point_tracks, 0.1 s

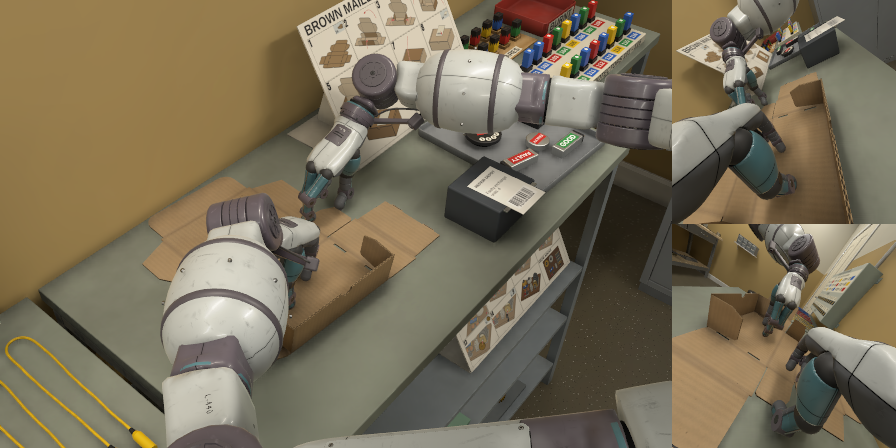R -20 -24 1405, -17 85 50, -64 29 -72, 37, tips 22 19 143, 22 98 145, 8 54 93. L -63 99 1265, 0 74 67, -36 63 -69, 27, tips 20 -24 154, 22 -89 154, 9 -54 91. Base. Camera 952, 0 -74 -68
0: (335.0, 150.5, 1.345)
1: (333.8, 205.3, 1.425)
2: (313.6, 214.0, 1.384)
3: (0.022, 0.019, 0.143)
4: (0.022, 0.098, 0.145)
5: (0.008, 0.054, 0.093)
10: (294.1, 230.1, 1.184)
11: (291.2, 293.4, 1.249)
12: (302.4, 273.9, 1.282)
13: (0.020, -0.024, 0.154)
14: (0.022, -0.089, 0.154)
15: (0.009, -0.054, 0.091)
base: (0.000, 0.000, 0.000)

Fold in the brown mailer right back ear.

0: (327.8, 151.7, 1.351)
1: (326.6, 206.5, 1.430)
2: (307.5, 215.6, 1.387)
3: (0.021, 0.019, 0.144)
10: (293.8, 231.7, 1.186)
11: (291.8, 294.7, 1.251)
12: (301.1, 275.6, 1.283)
13: (0.021, -0.026, 0.154)
14: (0.022, -0.090, 0.154)
